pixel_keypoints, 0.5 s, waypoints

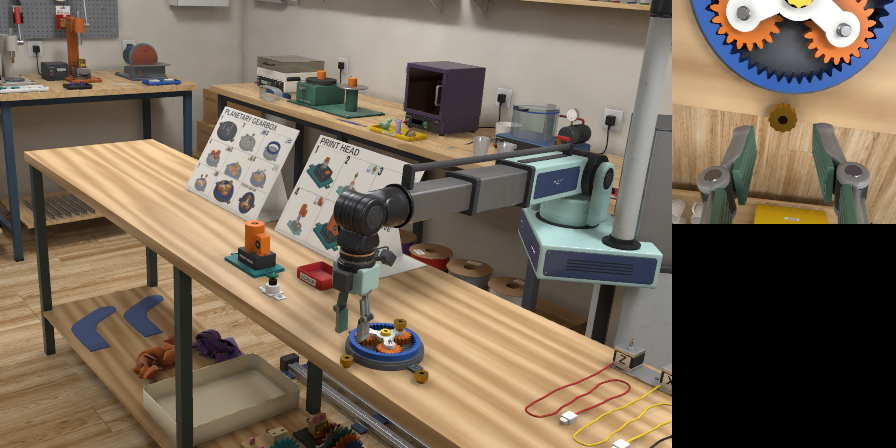R 30 195 1396, -5 94 32, 76 25 -60, 38. Base. Camera 707, 5 -95 -32

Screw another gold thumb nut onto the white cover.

R514608508497687504524701510
